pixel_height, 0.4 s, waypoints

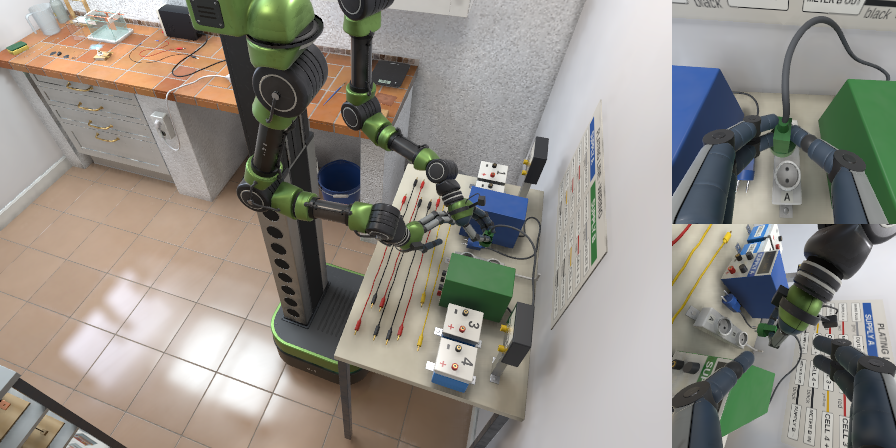R 262 949 782, 87 29 39, 24 -96 17, 64, tips 0 -42 146, 12 40 147, -12 40 147. L 410 1024 825, 72 63 -29, -39 2 -92, 10, tips 0 13 145, 12 -14 146, -12 -14 146. Base. Camera 1180, -3 76 65, 100 4 0

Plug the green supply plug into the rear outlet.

R440231229500499500501t500500500i500500500m500500500 L498246127505481491490t500475487i500522489m500521491 B500500500
